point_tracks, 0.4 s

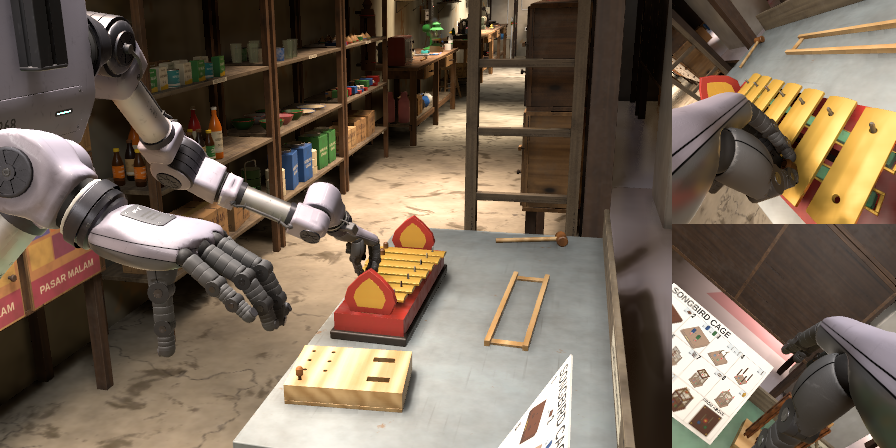R -106 94 708, 37 91 16, 91 -32 -26, 96, tips 15 -12 123, 26 105 124, 5 106 125, -16 106 122, -40 102 103. L 69 118 1785, 7 96 28, -73 24 -64, 4, tips 14 -37 124, 21 -58 125, 5 -55 125, -12 -43 55, -28 -40 51. Base. Camera 728, -3 -96 -29
0: (166.4, 205.4, 0.688)
1: (165.4, 343.4, 0.723)
2: (275.8, 307.1, 0.693)
3: (0.015, -0.012, 0.123)
4: (0.026, 0.105, 0.124)
5: (0.005, 0.106, 0.125)
6: (-0.016, 0.106, 0.122)
7: (-0.040, 0.102, 0.103)
10: (361.8, 224.3, 1.751)
11: (361.0, 275.4, 1.778)
12: (368.5, 272.5, 1.793)
13: (0.014, -0.037, 0.124)
14: (0.021, -0.058, 0.125)
15: (0.005, -0.055, 0.125)
16: (-0.012, -0.043, 0.055)
17: (-0.028, -0.040, 0.051)
base: (0.000, 0.000, 0.000)

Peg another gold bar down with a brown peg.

0: (166.5, 205.7, 0.688)
1: (165.6, 343.7, 0.723)
2: (275.9, 307.4, 0.693)
10: (361.8, 226.5, 1.753)
11: (361.7, 277.3, 1.780)
12: (367.8, 274.8, 1.793)
13: (0.016, -0.055, 0.117)
14: (0.020, -0.047, 0.120)
15: (0.005, -0.047, 0.121)
16: (-0.012, -0.043, 0.056)
17: (-0.027, -0.039, 0.051)
